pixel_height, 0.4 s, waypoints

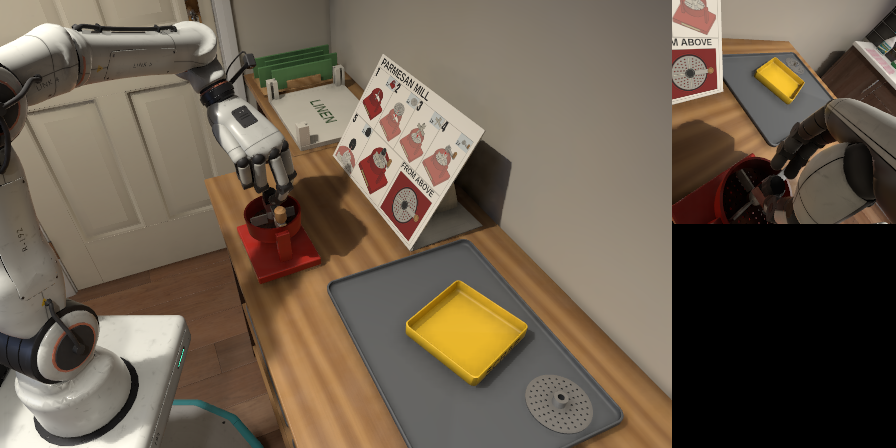R -159 612 817, 0 100 1, 74 1 -67, 32, tips 21 40 177, 33 93 178, 9 93 179, -14 57 94, -31 56 85. Camera 786, -3 66 75, 100 4 0

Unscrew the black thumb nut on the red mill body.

R268188171498583501501t500500500m500500500r500500499l500501499
